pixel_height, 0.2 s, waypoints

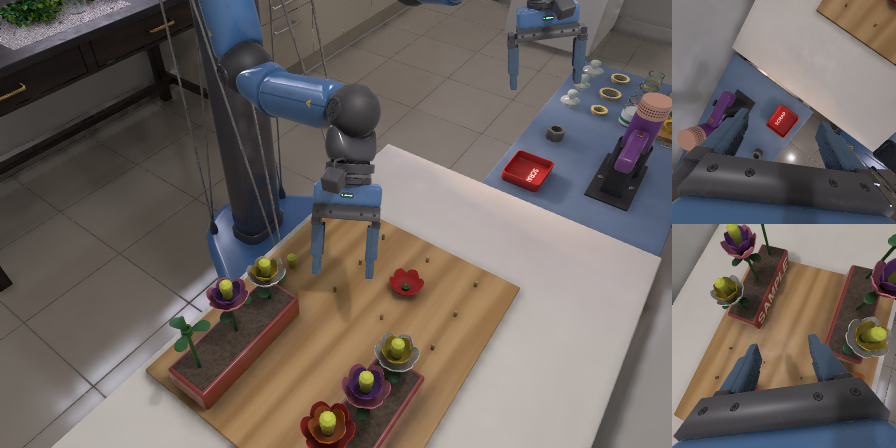R 12 571 481, -6 81 -59, -99 0 10, 66. L 374 458 824, 18 95 -25, -96 23 19, 94. Base. Camera 711, 0 71 71, 100 0 0

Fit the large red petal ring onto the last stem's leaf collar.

R361264126501483499500 L544077253 B500500500
